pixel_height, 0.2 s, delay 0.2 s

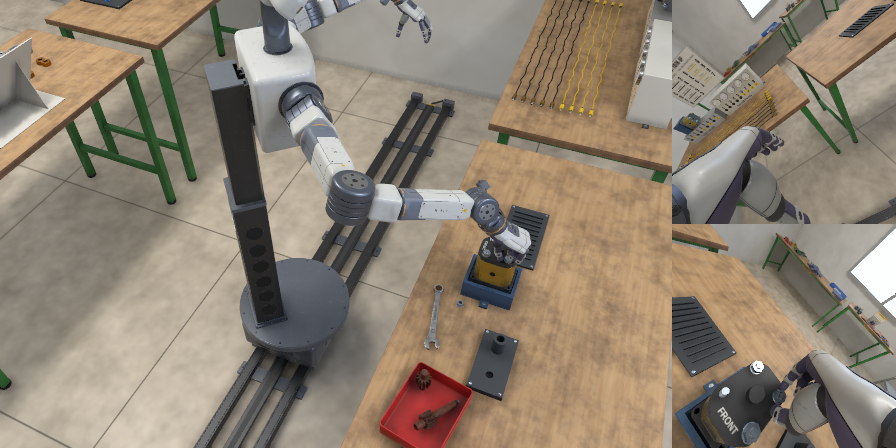R 411 1192 993, -1 100 -1, 100 1 -9, 11, tips 15 28 124, 15 66 125, 7 44 70, -10 41 60, -21 39 56. L 254 1155 2054, 0 100 0, -92 0 39, 96, tips 15 10 123, 21 -103 125, 4 -104 126, -13 -104 122, -29 -103 103. Base. Camera 1372, -2 73 69, 100 3 0

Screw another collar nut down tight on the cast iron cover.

R508256181501434499501t500500500i499500500m499500503r500499503l500500503 L412036217t500500500i500500500m500500500r500500500l500500500 B500500500
